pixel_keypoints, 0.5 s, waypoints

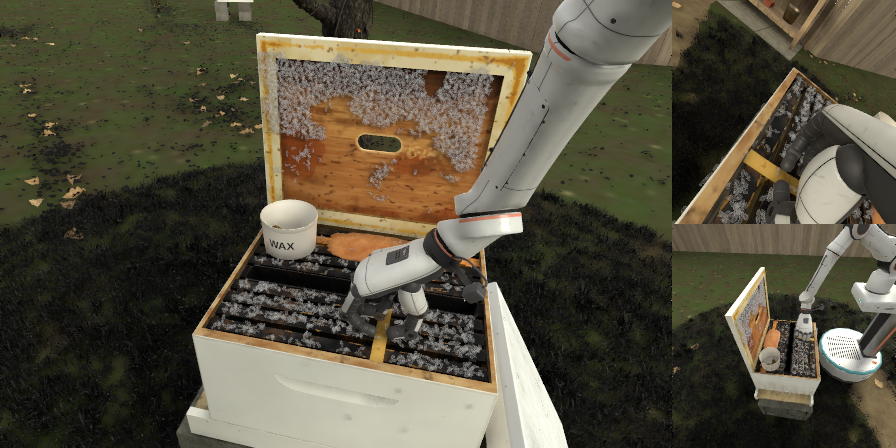R 77 195 774, -2 83 55, -98 -12 16, 5, tips 25 46 155, 26 83 157, 9 62 105, -14 57 94, -31 56 84. Camera 1220, 2 -84 -55

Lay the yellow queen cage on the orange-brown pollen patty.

R548580496548661497538657496t501504498i501495498m500500495r500501496l501500497
